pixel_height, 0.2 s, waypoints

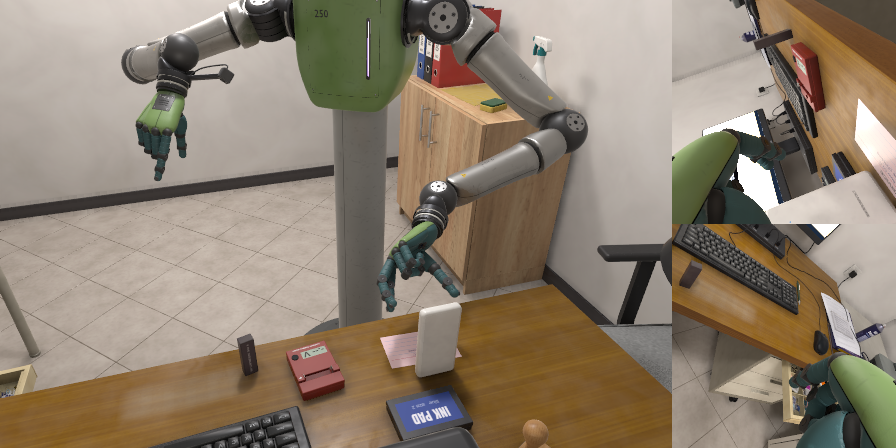R -343 374 900, -14 99 1, -13 -1 -99, 72, tips 15 -12 123, 15 106 123, 6 43 74, -10 40 66, -21 39 59. L 134 526 648, 24 38 -90, 96 2 27, 96, tips 15 11 123, 24 -105 124, 6 -105 125, -10 -40 66, -21 -39 60. Camera 631, -1 50 86, 100 3 0

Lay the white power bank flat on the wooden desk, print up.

R170162257500500500499t500500501i500500500m500500500r500500499l500500500 L422298104t500498500i500501500m500500500r500500500l500500499
